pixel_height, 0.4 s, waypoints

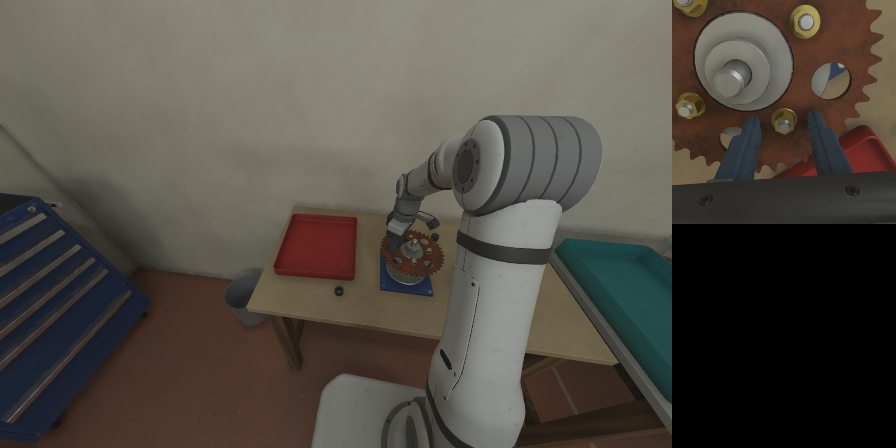R 203 554 513, 0 100 0, -61 0 -79, 38. Base. Head 10 42. Camera 703, 0 67 74, 100 0 0

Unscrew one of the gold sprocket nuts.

R395245142500500499500 E499500
